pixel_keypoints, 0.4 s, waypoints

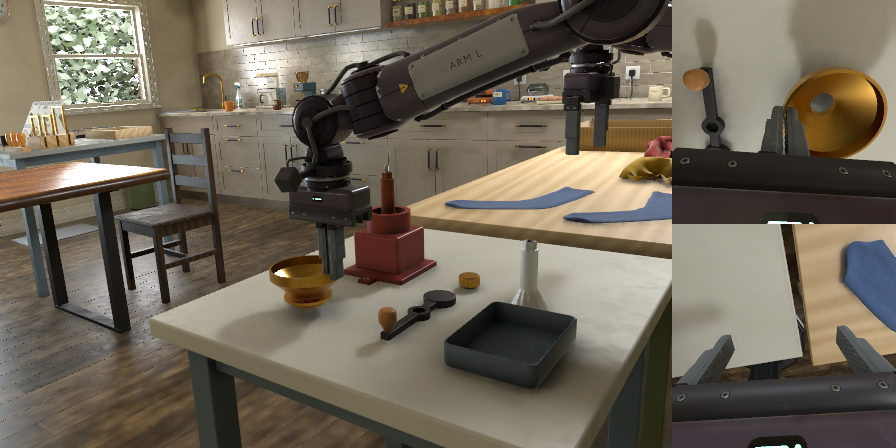R 441 -141 1005, 6 97 24, 70 -21 68, 110. L -4 64 806, 6 97 24, -79 -10 61, 2. Base. Camera 1127, -6 -97 -24

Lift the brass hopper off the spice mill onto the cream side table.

R751274500733386500762373500 L491452503491574502501577505 B500500500
